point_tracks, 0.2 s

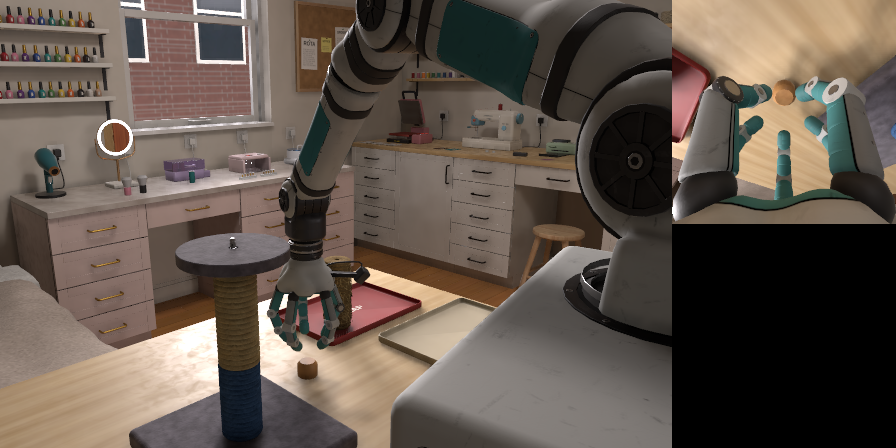R -51 199 1007, 0 97 25, -88 12 -46, 55, tips 0 -35 147, 33 -11 146, 20 29 146, -21 29 147, -34 -11 146. Camera 519, -1 -97 -25
0: (305.1, 270.7, 0.978)
1: (324.7, 329.8, 1.025)
2: (287.3, 338.7, 0.990)
3: (0.000, -0.035, 0.147)
4: (0.033, -0.011, 0.146)
5: (0.020, 0.029, 0.146)
6: (-0.021, 0.029, 0.147)
7: (-0.034, -0.011, 0.146)

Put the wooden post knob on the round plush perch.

0: (305.1, 280.9, 0.982)
1: (324.7, 339.2, 1.029)
2: (287.2, 348.5, 0.994)
4: (0.034, -0.011, 0.146)
5: (0.021, 0.030, 0.147)
